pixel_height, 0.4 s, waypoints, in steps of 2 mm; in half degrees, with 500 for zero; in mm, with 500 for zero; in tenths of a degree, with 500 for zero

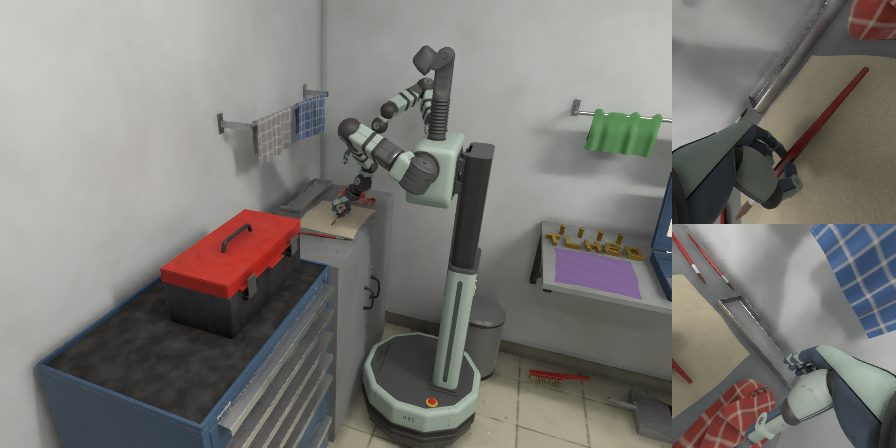R 98 643 1948, 0 100 0, -94 0 35, 81, tips 13 -10 103, 18 89 104, 3 90 105, -11 90 102. L 33 817 1748, 0 100 0, 92 0 -38, 3, tips 15 -27 90, 15 -49 91, 5 -38 54, -9 -36 48. Base. Camera 1734, 1 44 90, 100 -2 0

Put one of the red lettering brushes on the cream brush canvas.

R355162545 L340217456500500500497t500496498i500503499m500500500r500500500 B500500500
